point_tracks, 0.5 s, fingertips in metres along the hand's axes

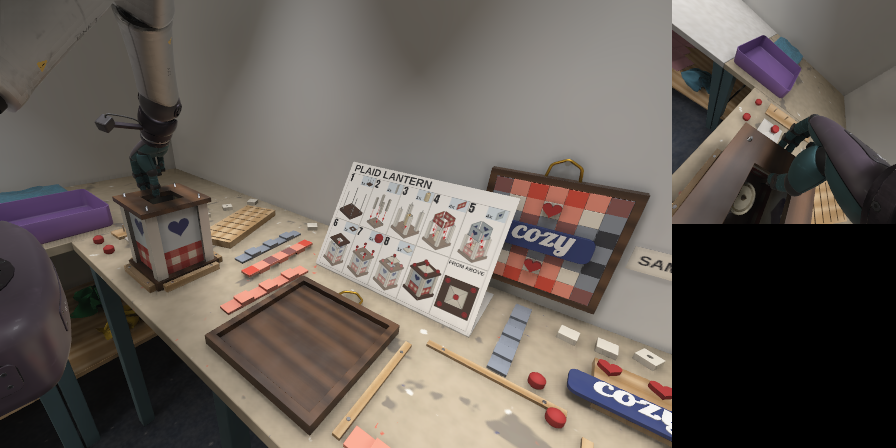R -467 -87 792, -1 92 39, -78 -25 57, 40, tips 15 15 125, 21 69 126, 3 70 126, -10 40 66, -22 39 60. Base. Camera 466, 4 -91 -41
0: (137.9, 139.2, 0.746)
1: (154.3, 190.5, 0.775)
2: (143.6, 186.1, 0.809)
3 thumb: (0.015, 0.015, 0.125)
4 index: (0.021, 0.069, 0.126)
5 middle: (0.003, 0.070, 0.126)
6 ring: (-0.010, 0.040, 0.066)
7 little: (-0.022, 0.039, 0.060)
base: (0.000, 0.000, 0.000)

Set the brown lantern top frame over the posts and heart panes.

0: (138.0, 140.3, 0.747)
1: (154.7, 191.5, 0.776)
2: (143.6, 186.9, 0.811)
3 thumb: (0.015, 0.012, 0.125)
4 index: (0.021, 0.071, 0.126)
5 middle: (0.003, 0.072, 0.126)
6 ring: (-0.010, 0.041, 0.067)
7 little: (-0.021, 0.040, 0.059)
